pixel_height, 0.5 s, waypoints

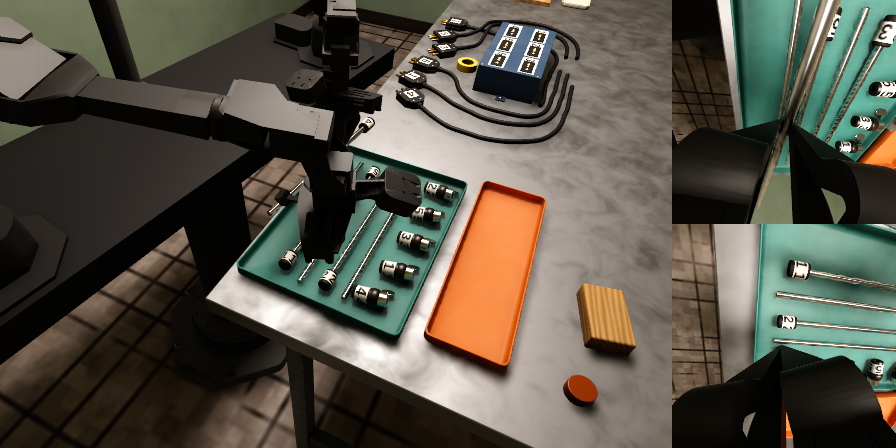R 0 470 413, 6 99 13, 7 -14 99, 0. L 10 475 646, -2 95 -30, 83 -15 -53, 9. Camera 587, 2 72 70, 100 -2 0

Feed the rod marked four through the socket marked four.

R358272080508541495538 L353141147471528467491
